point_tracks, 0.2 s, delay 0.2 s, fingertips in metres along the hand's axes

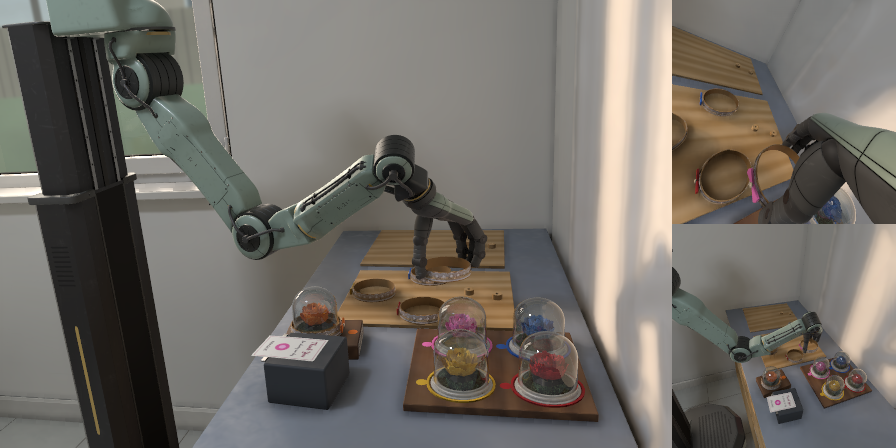R 215 79 1180, 8 96 27, 85 -21 49, 96, tips 19 -1 148, 27 114 150, 5 114 150, -16 108 145. Base. Camera 550, -8 -96 -27
0: (440.8, 204.2, 1.148)
1: (420.0, 269.4, 1.152)
2: (464.0, 255.5, 1.209)
3 thumb: (0.019, -0.001, 0.148)
4 index: (0.027, 0.114, 0.150)
5 middle: (0.005, 0.114, 0.150)
6 ring: (-0.016, 0.108, 0.145)
base: (0.000, 0.000, 0.000)

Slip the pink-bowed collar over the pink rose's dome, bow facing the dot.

0: (452.4, 200.4, 1.059)
1: (430.2, 271.0, 1.063)
2: (476.4, 256.4, 1.119)
3 thumb: (0.020, 0.000, 0.149)
4 index: (0.027, 0.113, 0.150)
5 middle: (0.005, 0.113, 0.150)
6 ring: (-0.016, 0.109, 0.145)
